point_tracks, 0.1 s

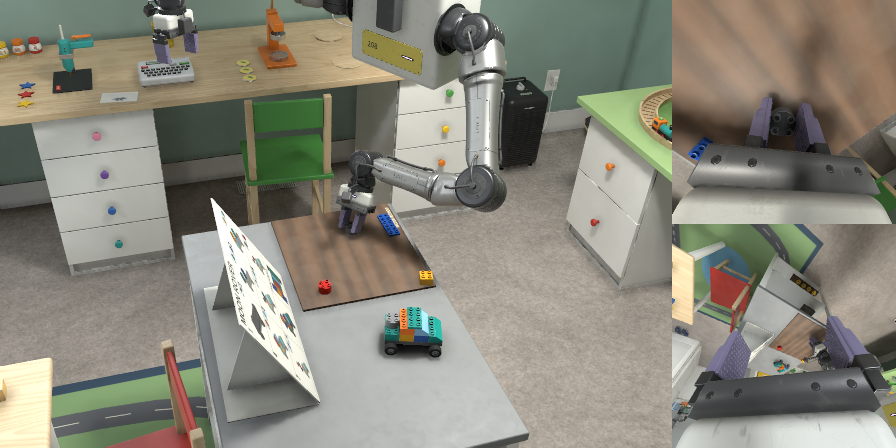R -406 -439 1885, 2 87 50, 52 -44 74, 94. L 38 4 1974, -25 93 26, -83 -34 45, 30. Base. Camera 1206, 1 -81 -59
0: (170.8, 4.5, 1.825)
1: (161.4, 57.9, 1.843)
2: (191.4, 46.2, 1.927)
10: (360.7, 182.2, 1.943)
11: (341.5, 221.4, 1.986)
12: (357.0, 227.8, 1.963)
base: (0.000, 0.000, 0.000)

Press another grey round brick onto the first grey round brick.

10: (361.1, 177.0, 1.931)
11: (346.4, 218.4, 1.967)
12: (352.7, 221.0, 1.958)
